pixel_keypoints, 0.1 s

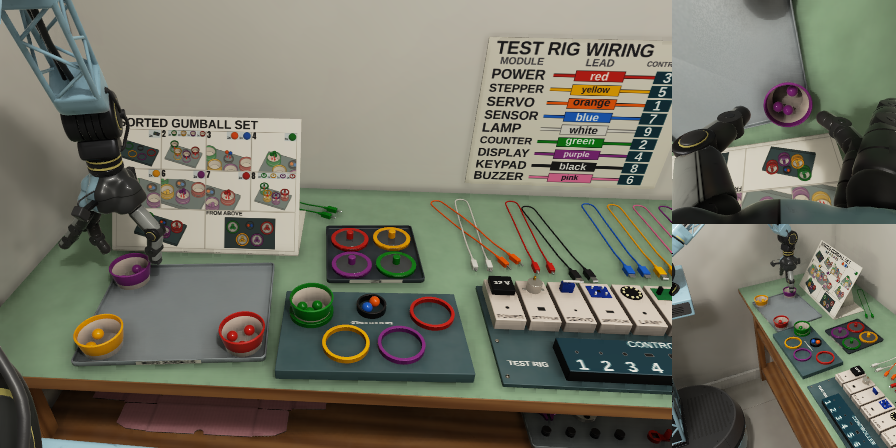R -413 50 1007, -1 84 54, -96 -16 23, 92, tips 0 -59 176, 30 122 160, 0 56 178, -30 124 157. Camera 679, 1 -84 -54

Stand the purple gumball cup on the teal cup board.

R277458502316543502265528503t500500500i500504496m500500500r500500500
